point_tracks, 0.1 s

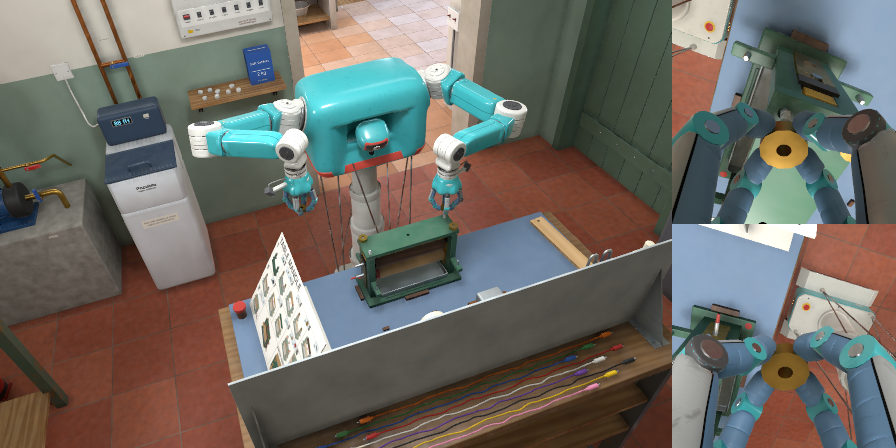R -99 -46 1459, 7 73 68, 18 -68 71, 20, tips 0 -16 123, 17 0 123, 0 18 123, -17 0 123. L 335 -52 1556, 9 74 67, 99 0 -13, 20, tips 0 16 122, 16 0 122, 0 -17 122, -17 0 122. Base. Camera 1292, -8 -73 -67
0: (295.5, 173.7, 1.378)
1: (299.1, 211.6, 1.445)
2: (302.2, 202.5, 1.474)
3: (0.000, -0.016, 0.123)
4: (0.017, 0.000, 0.123)
5: (0.000, 0.018, 0.123)
6: (-0.017, 0.000, 0.123)
10: (446.6, 174.7, 1.475)
11: (450.9, 206.0, 1.553)
12: (437.5, 206.1, 1.559)
13: (0.000, 0.016, 0.122)
14: (0.016, 0.000, 0.122)
15: (0.000, -0.017, 0.122)
16: (-0.017, 0.000, 0.122)
base: (0.000, 0.000, 0.000)

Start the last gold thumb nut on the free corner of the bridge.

0: (295.5, 173.6, 1.378)
1: (299.7, 209.7, 1.450)
2: (301.6, 204.1, 1.468)
3: (0.000, 0.000, 0.114)
4: (-0.006, 0.000, 0.108)
5: (0.002, -0.006, 0.109)
6: (0.007, 0.000, 0.109)
10: (446.6, 177.0, 1.481)
11: (448.4, 208.1, 1.560)
12: (440.0, 208.1, 1.563)
13: (0.000, 0.001, 0.113)
14: (-0.006, 0.000, 0.108)
15: (0.000, 0.004, 0.109)
16: (0.007, 0.000, 0.108)
